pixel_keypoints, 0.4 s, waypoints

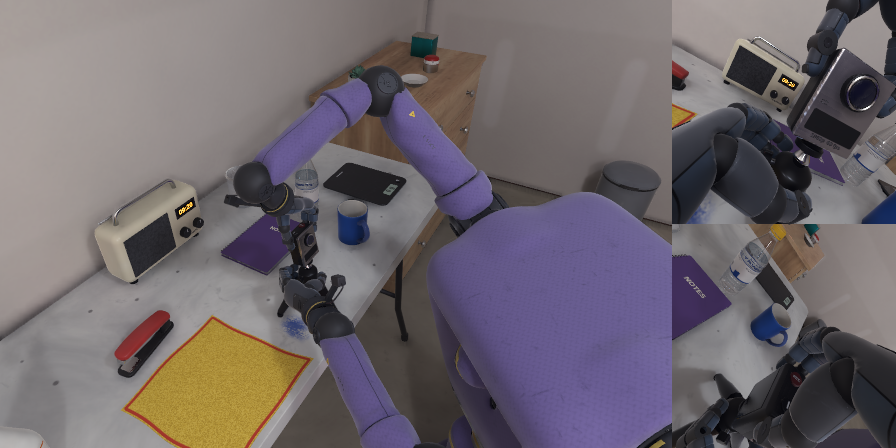R -75 22 980, 17 83 52, 50 -53 68, 52, tips 17 7 106, 26 74 106, 7 74 106. L -61 109 1027, 21 -32 92, 98 13 -18, 44, tips 17 -11 106, 26 -70 107, 7 -71 107. Camera 812, 0 -79 -61

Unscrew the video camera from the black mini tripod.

R449439501455527506470505496t502533493i500476494m500486498 L454614502484578503459572501t500500500i500505500m500498500
